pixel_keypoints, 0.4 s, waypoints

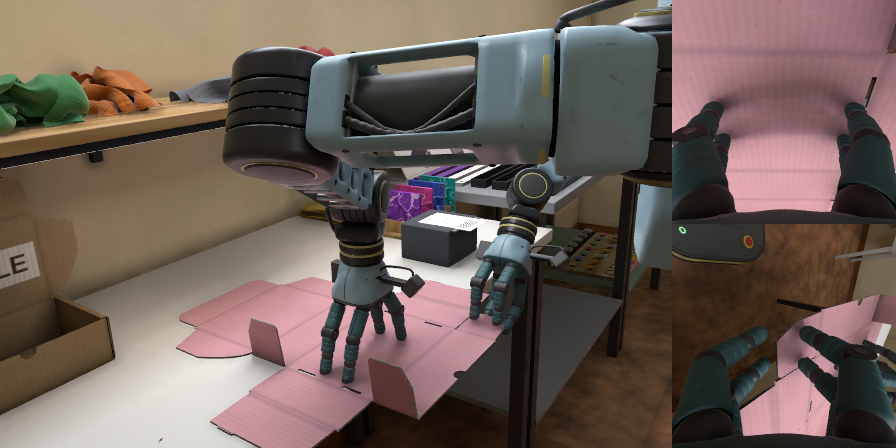R 242 147 916, -35 90 -26, -50 -41 -76, 30, tips 19 -23 131, 19 23 131, -19 23 131, -19 -23 131. L 41 175 828, 5 95 30, -61 26 -75, 112, tips 19 67 132, 19 -66 131, -19 -66 131, -19 66 131. Base. Camera 428, -5 -95 -30

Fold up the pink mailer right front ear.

R668505464652621470640607464t500501500i500500500m500500500r500500500 L525572502503719507551663497t500497501i500502501m500500500r500496501 B500500500
